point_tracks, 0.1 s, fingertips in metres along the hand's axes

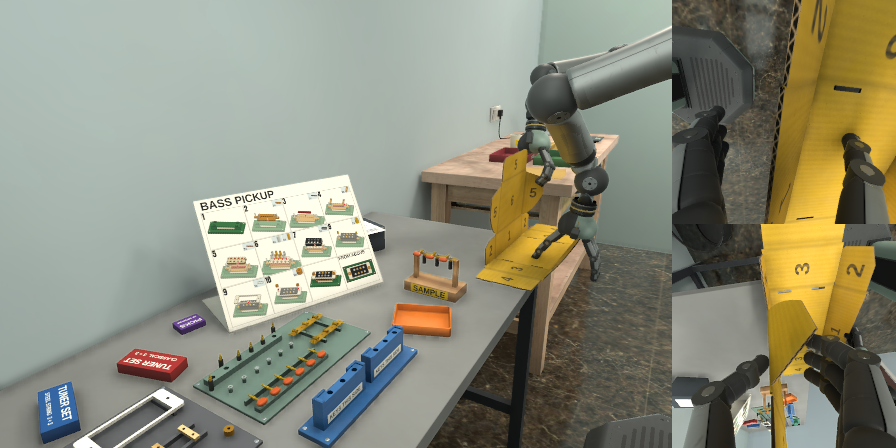R 581 -133 1411, -13 99 -2, 79 9 -61, 39, tips 0 -26 143, 23 30 146, 0 30 146, -23 30 145. L 619 106 1264, -8 92 39, -82 -28 50, 126, tips 0 78 144, 23 -74 147, 0 -74 147, -23 -74 147. Base. Camera 516, -4 -95 -31
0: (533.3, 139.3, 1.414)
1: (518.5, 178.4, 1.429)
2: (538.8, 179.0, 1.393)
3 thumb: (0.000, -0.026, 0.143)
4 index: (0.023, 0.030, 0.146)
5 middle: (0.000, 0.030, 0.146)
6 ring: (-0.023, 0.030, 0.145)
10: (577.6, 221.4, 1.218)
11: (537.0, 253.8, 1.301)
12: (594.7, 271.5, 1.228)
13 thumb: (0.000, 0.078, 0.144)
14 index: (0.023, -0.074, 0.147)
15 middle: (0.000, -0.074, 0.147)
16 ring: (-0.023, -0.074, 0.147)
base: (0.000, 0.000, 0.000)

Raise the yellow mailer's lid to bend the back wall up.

0: (530.3, 138.6, 1.413)
1: (515.1, 178.1, 1.436)
2: (537.5, 178.8, 1.396)
3 thumb: (0.000, -0.031, 0.145)
4 index: (0.023, 0.030, 0.147)
5 middle: (0.000, 0.030, 0.147)
6 ring: (-0.023, 0.030, 0.147)
10: (576.1, 225.3, 1.222)
11: (540.4, 260.7, 1.300)
12: (596.3, 274.3, 1.225)
13 thumb: (0.000, 0.049, 0.152)
15 middle: (0.000, -0.073, 0.147)
16 ring: (-0.023, -0.073, 0.147)
